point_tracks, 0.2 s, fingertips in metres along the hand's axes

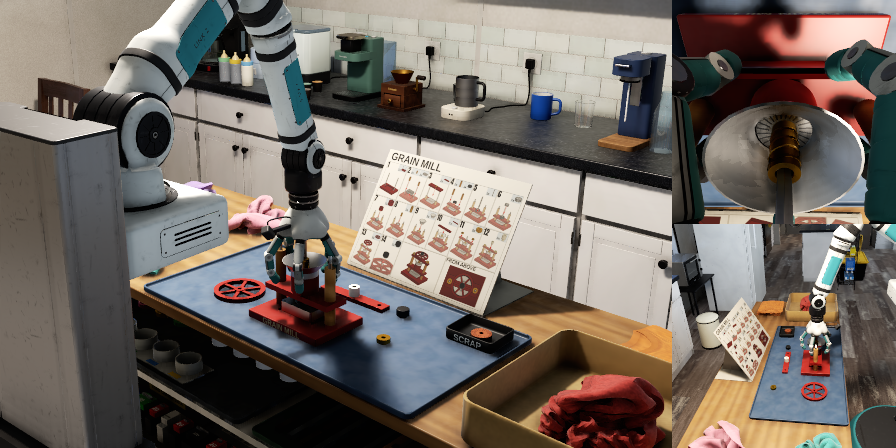R -65 104 1760, 0 94 34, 13 -33 93, 101, tips 0 -58 147, 55 -18 147, 34 47 147, -35 48 147, -56 -18 147. Base. Camera 804, 0 -94 -34
0: (302.9, 218.5, 1.720)
1: (298.3, 285.6, 1.704)
2: (308.2, 262.7, 1.817)
3 thumb: (0.000, -0.058, 0.147)
4 index: (0.055, -0.018, 0.147)
5 middle: (0.034, 0.047, 0.147)
6 ring: (-0.035, 0.048, 0.147)
7 little: (-0.056, -0.018, 0.147)
base: (0.000, 0.000, 0.000)

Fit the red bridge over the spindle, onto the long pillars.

0: (302.9, 218.2, 1.720)
1: (298.2, 285.7, 1.702)
2: (308.4, 262.1, 1.818)
3 thumb: (0.000, -0.060, 0.147)
4 index: (0.056, -0.019, 0.147)
5 middle: (0.035, 0.048, 0.147)
6 ring: (-0.036, 0.049, 0.147)
7 little: (-0.058, -0.019, 0.147)
